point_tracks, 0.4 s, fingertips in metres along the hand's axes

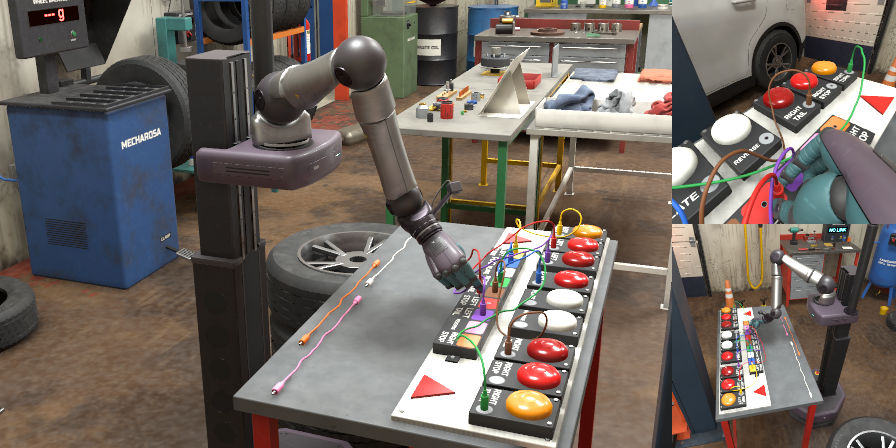R 295 126 1706, 64 71 30, 5 35 -94, 1, tips 11 36 124, 16 57 126, 7 45 63, -10 42 56, -22 42 51. Base. Camera 764, -2 -94 -33
0: (442.4, 243.3, 1.670)
1: (476.0, 281.8, 1.715)
2: (478.1, 285.9, 1.696)
3 thumb: (0.011, 0.036, 0.124)
4 index: (0.016, 0.057, 0.126)
5 middle: (0.007, 0.045, 0.063)
6 ring: (-0.010, 0.042, 0.056)
7 little: (-0.022, 0.042, 0.051)
base: (0.000, 0.000, 0.000)

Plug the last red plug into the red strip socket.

0: (444.0, 244.7, 1.671)
1: (477.6, 283.1, 1.716)
2: (479.7, 287.2, 1.698)
3 thumb: (0.015, 0.051, 0.120)
4 index: (0.018, 0.044, 0.122)
6 ring: (-0.010, 0.043, 0.056)
7 little: (-0.021, 0.042, 0.051)
